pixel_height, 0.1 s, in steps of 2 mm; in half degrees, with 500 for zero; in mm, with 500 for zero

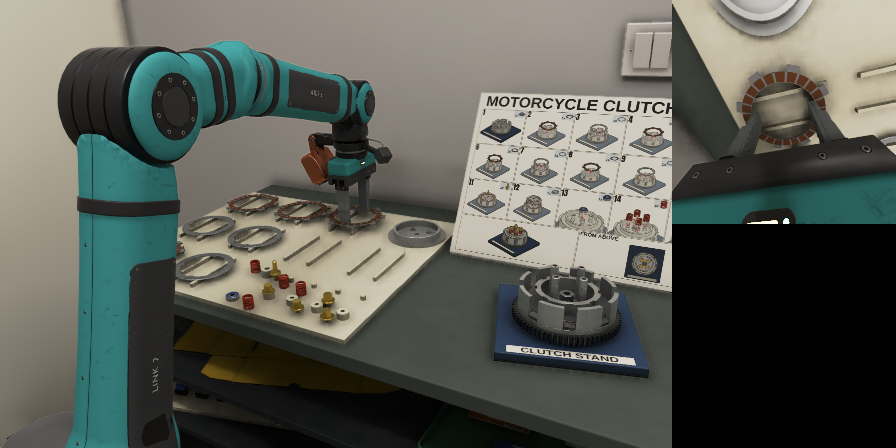R 13 419 1111, 0 100 0, -54 0 -84, 65. Camera 1312, -2 37 93, 100 6 0

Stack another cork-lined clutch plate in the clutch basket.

R353202457500500500503
